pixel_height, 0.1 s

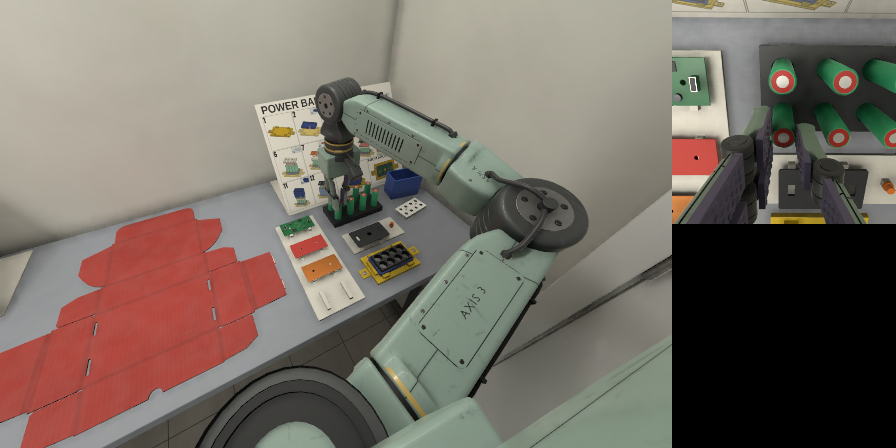R 7 408 485, 0 100 0, 89 -1 46, 16. Base. Head -22 46. Camera 489, 0 72 70, 100 0 0

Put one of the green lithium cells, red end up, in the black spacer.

R338197089500500500494 B500500500 E501500
